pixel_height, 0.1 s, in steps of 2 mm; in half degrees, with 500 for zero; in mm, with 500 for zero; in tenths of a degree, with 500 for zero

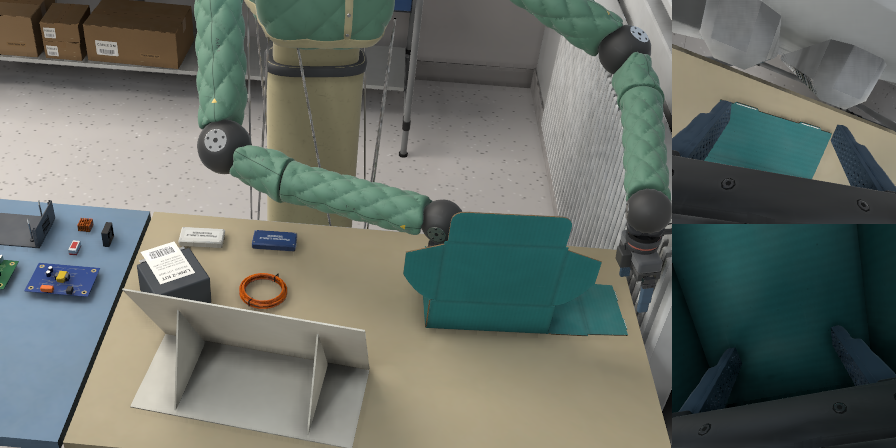R 301 1280 1343, 21 98 -1, -3 0 -100, 90. L 680 1232 1333, 11 99 0, 7 -1 -100, 100. Base. Camera 2147, 3 63 78, 100 -4 0

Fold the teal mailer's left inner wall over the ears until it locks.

R444297431498500500501 L622286458500500501500 B500500500
